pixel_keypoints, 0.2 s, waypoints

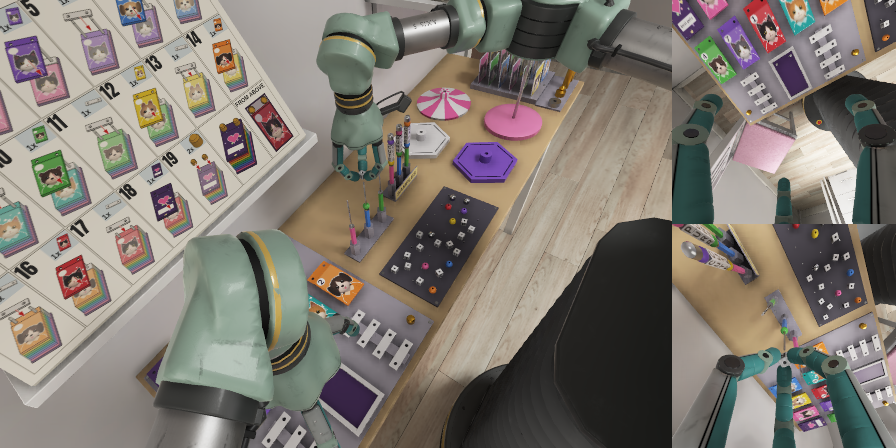R 50 -101 692, 14 60 79, -11 80 -59, 11, tips 0 -13 147, 11 6 146, -12 7 146. L -29 188 424, 14 60 78, 59 -69 42, 142, tips 0 82 147, 71 -41 147, -71 -41 147. Camera 699, -14 -60 -79

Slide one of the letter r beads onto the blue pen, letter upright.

R520349512525419506525430515t500505498i496498498m506496497 L449688500
